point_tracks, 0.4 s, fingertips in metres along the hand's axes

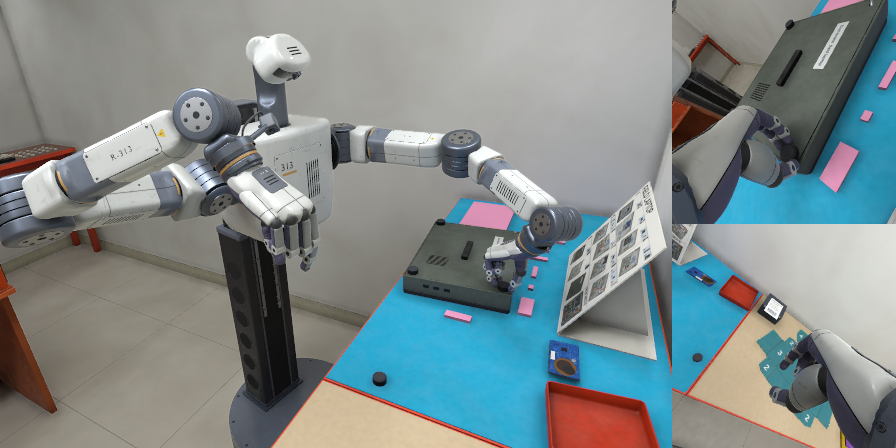R -62 49 605, 5 91 41, 86 17 -49, 15, tips 15 25 125, 15 68 125, 6 43 74, -10 41 66, -22 39 60. L 393 139 997, 5 91 41, 53 32 -78, 21, tips 17 -28 124, 24 -65 126, 6 -64 125, -10 -43 56, -22 -42 50. Base. Camera 628, -5 -91 -41
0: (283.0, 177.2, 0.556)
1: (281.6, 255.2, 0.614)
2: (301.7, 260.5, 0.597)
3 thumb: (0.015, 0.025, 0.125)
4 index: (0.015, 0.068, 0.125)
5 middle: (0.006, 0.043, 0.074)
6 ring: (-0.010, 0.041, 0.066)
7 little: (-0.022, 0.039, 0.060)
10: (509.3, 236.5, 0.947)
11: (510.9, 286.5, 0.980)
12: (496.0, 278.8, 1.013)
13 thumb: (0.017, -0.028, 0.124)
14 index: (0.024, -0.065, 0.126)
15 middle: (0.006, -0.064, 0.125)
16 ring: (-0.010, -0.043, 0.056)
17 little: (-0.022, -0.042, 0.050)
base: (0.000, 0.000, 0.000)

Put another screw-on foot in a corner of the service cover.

0: (283.2, 177.1, 0.556)
1: (281.8, 255.1, 0.614)
2: (301.8, 260.4, 0.597)
3 thumb: (0.015, 0.026, 0.125)
5 middle: (0.006, 0.043, 0.075)
7 little: (-0.021, 0.039, 0.060)
10: (509.8, 237.2, 0.948)
11: (516.3, 287.1, 0.980)
12: (491.7, 279.3, 1.015)
13 thumb: (0.016, -0.021, 0.125)
14 index: (0.024, -0.073, 0.126)
15 middle: (0.006, -0.074, 0.125)
16 ring: (-0.010, -0.040, 0.059)
17 little: (-0.021, -0.040, 0.055)
